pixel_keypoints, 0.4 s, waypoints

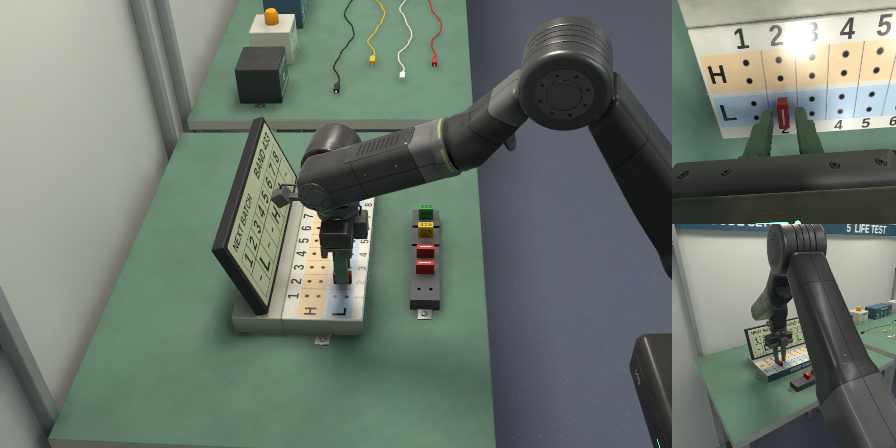R 11 73 1292, 7 77 64, 9 -64 76, 24. Base. Camera 947, -7 -77 -64

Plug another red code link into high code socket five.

R546447488548550489549522489 B500501500
